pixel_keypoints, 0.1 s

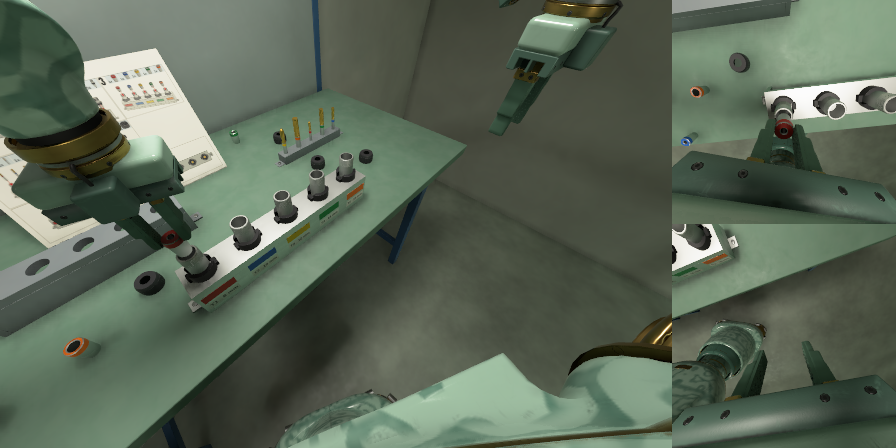R 267 -162 347, 0 63 78, 77 -50 40, 49. L -225 14 301, 1 63 78, 90 -34 26, 25. Base. Camera 420, 0 -63 -78

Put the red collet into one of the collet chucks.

R733187501 L272422566353518541326531551 B500500500
